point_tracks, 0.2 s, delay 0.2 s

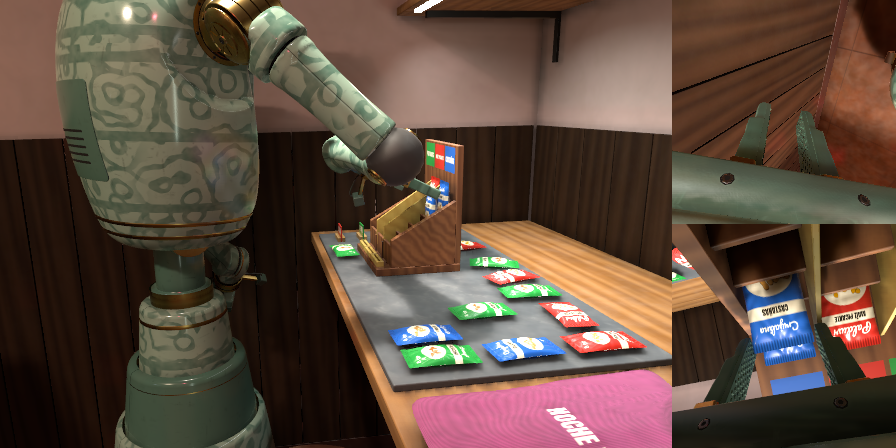R 204 -73 1168, 90 38 22, -15 -22 96, 57. L -303 227 1434, -23 66 71, -4 73 -68, 26. Base. Camera 1179, -2 -98 -22
0: (379.9, 167.6, 1.141)
1: (433.8, 192.7, 1.130)
2: (422.6, 187.1, 1.205)
10: (226.3, 281.6, 1.348)
11: (220.9, 314.8, 1.418)
12: (224.0, 300.5, 1.449)
base: (0.000, 0.000, 0.000)

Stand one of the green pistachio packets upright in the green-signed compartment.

0: (365.3, 152.3, 1.132)
1: (419.0, 178.3, 1.123)
2: (407.7, 174.9, 1.198)
